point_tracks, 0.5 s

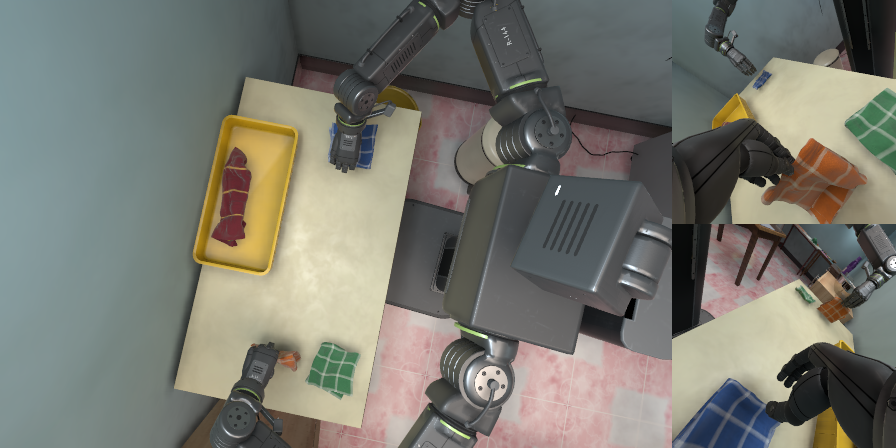R 38 -169 918, 2 -2 100, -18 98 3, 27, tips 13 19 105, 17 59 105, 3 59 105, -10 59 102, -23 62 92. L -147 306 855, -2 16 99, -31 94 -16, 0, tips 11 -39 105, 18 -46 106, 4 -45 107, -10 -38 102, -23 -40 92. Base. Camera 995, 0 -8 -100
0: (351.4, 145.8, 0.799)
1: (352.0, 145.2, 0.918)
2: (348.6, 164.1, 0.919)
3: (0.013, 0.019, 0.105)
4: (0.017, 0.059, 0.105)
5: (0.003, 0.059, 0.105)
6: (-0.010, 0.059, 0.102)
7: (-0.023, 0.062, 0.092)
10: (262.3, 368.0, 0.737)
11: (269.6, 360.4, 0.853)
12: (272.6, 351.7, 0.857)
13: (0.011, -0.039, 0.105)
14: (0.018, -0.046, 0.106)
15: (0.004, -0.045, 0.107)
16: (-0.010, -0.038, 0.102)
17: (-0.023, -0.040, 0.092)
base: (0.000, 0.000, 0.000)

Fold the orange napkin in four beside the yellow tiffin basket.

0: (351.3, 145.7, 0.799)
1: (352.0, 145.2, 0.918)
2: (348.5, 164.1, 0.919)
10: (253.0, 366.7, 0.710)
11: (262.2, 359.4, 0.827)
12: (265.0, 350.3, 0.831)
13: (0.017, -0.071, 0.088)
14: (0.016, -0.027, 0.098)
15: (0.004, -0.032, 0.100)
